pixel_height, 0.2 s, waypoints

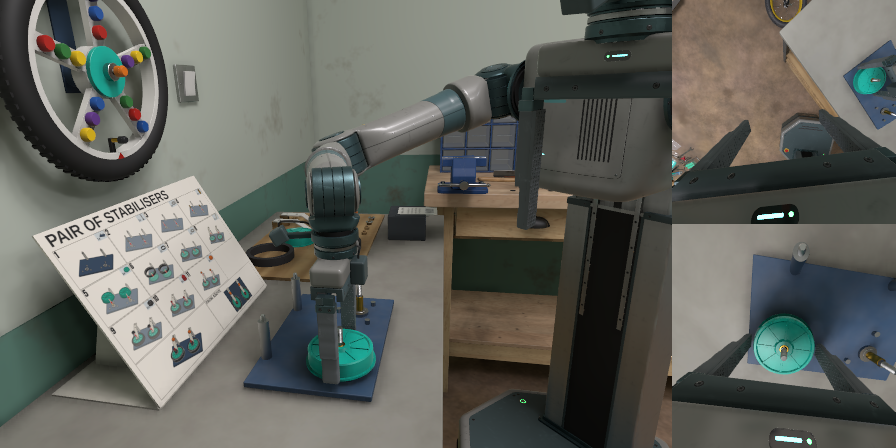R -10 402 622, 0 100 0, 23 0 97, 118. L 244 138 401, 0 100 0, -72 0 70, 128. Base. Camera 442, -1 29 96, 100 4 0

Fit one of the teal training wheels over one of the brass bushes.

R340349040500500500499 L601227304 B500500500
